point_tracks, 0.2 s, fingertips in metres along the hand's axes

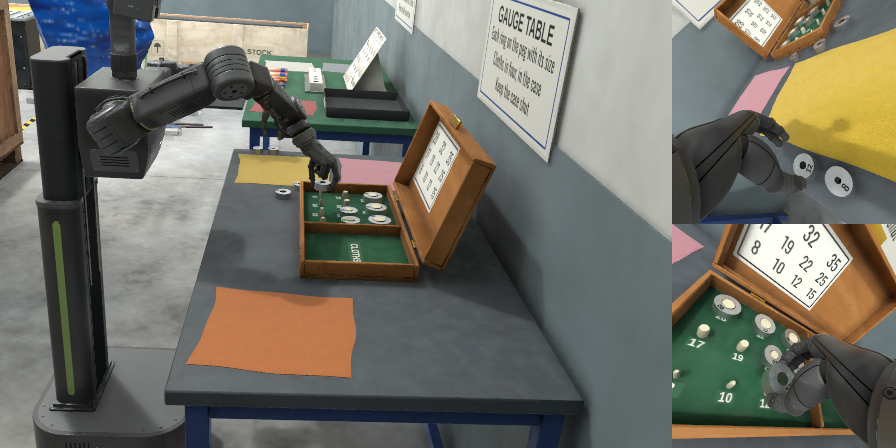R -36 -104 1826, -8 92 38, 93 20 -30, 33, tips 13 17 104, 20 63 105, 5 62 105, -9 35 47, -18 35 43. L -208 -295 2309, -7 92 38, -85 -26 47, 50, tips 13 -8 105, 20 -71 105, 5 -70 105, -8 -34 56, -18 -33 50. Base. Camera 703, 7 -92 -39
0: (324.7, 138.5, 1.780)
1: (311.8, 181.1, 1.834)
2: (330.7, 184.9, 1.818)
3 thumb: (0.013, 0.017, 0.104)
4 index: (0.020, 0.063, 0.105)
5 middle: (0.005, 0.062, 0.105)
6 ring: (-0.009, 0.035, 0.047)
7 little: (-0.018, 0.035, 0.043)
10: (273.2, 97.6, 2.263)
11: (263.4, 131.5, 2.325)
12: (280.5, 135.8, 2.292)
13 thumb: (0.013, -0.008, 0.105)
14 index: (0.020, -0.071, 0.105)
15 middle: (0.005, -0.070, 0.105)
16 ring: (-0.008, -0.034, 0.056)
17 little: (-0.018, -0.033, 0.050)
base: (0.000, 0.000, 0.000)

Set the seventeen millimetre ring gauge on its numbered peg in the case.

0: (335.0, 134.9, 1.820)
1: (324.7, 177.5, 1.870)
2: (338.9, 179.3, 1.865)
3 thumb: (0.015, 0.040, 0.097)
4 index: (0.019, 0.050, 0.102)
5 middle: (0.004, 0.050, 0.101)
15 middle: (0.005, -0.071, 0.105)
17 little: (-0.018, -0.033, 0.049)
